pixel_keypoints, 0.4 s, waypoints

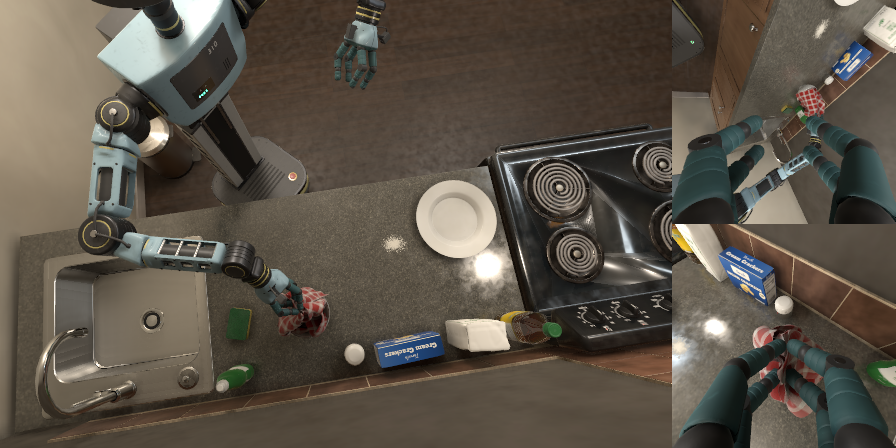R -111 212 983, 50 59 63, -67 73 -15, 0, tips 19 -5 132, 19 11 132, -19 8 132, -19 -9 132. L 39 -376 964, -25 83 49, 60 54 -60, 44, tips 19 30 131, 19 -30 131, -19 -30 131, -19 30 131. Camera 2153, -1 -21 -98

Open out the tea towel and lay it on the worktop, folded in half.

R421576403455609409449619409t500528482i500461474m500463473r500538473 L534230551525306541504289525t500500500i500500500m500500500r500500500
